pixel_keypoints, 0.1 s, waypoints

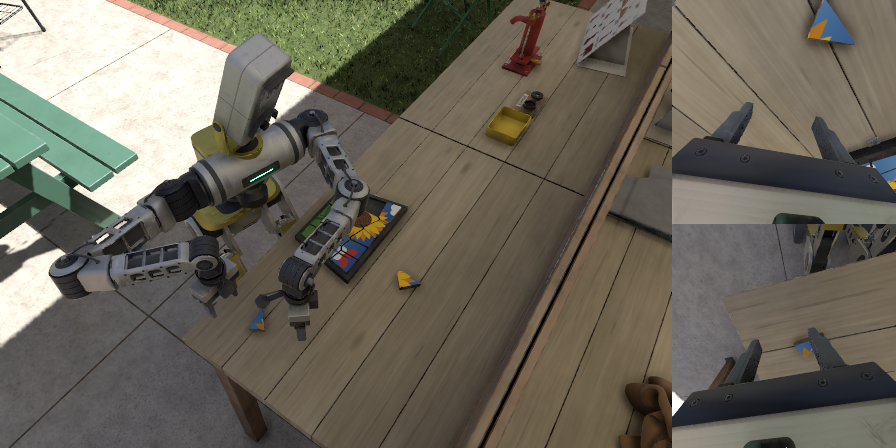R -282 195 1226, 1 63 78, 58 -64 51, 65. L -86 239 1228, 1 63 78, -7 -77 63, 83. Base. Camera 1173, 0 -63 -78

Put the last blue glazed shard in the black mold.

R370578489368636490392600490 L462604500464614500465669500 B500500500
